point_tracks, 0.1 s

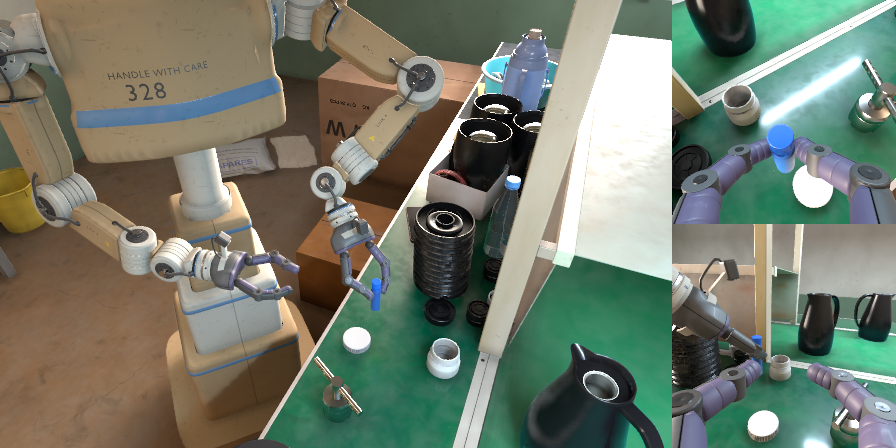R -91 105 902, 98 15 -13, -19 63 -76, 38, tips 0 -27 146, 0 27 146. L 78 133 950, 40 91 -8, -86 35 -36, 13, tips 0 15 146, 0 -16 146. Camera 861, -2 -77 -63
0: (227.5, 268.0, 0.917)
1: (291.3, 267.4, 0.923)
2: (283.2, 289.0, 0.880)
3: (0.000, -0.027, 0.146)
4: (0.000, 0.027, 0.146)
10: (350.0, 234.6, 0.959)
11: (367.0, 292.5, 0.944)
12: (380.9, 285.9, 0.956)
13: (0.000, 0.015, 0.146)
14: (0.000, -0.016, 0.146)

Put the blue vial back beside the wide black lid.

0: (227.6, 268.0, 0.917)
1: (291.4, 267.2, 0.924)
2: (283.3, 289.0, 0.880)
4: (0.000, 0.026, 0.146)
10: (356.0, 241.9, 0.975)
11: (381.9, 294.7, 0.968)
12: (388.8, 289.8, 0.977)
13: (0.000, 0.003, 0.141)
14: (0.000, 0.002, 0.138)
